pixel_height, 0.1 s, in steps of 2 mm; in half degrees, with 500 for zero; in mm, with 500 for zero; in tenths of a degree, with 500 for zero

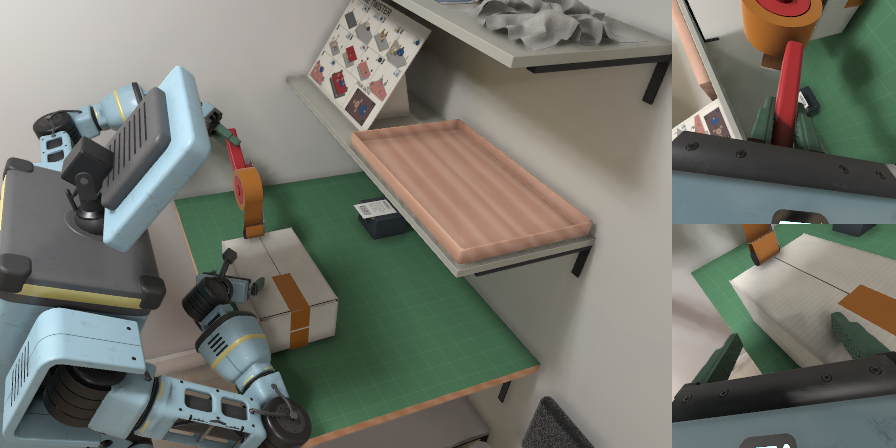R -172 904 1028, 17 47 87, 98 -3 -18, 110. L -225 731 1384, 82 47 -32, -25 81 53, 22. Base. Camera 1861, 4 58 82, 100 -7 0

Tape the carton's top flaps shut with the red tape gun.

R236279477499500502500 L239140576503499501478 B500500500
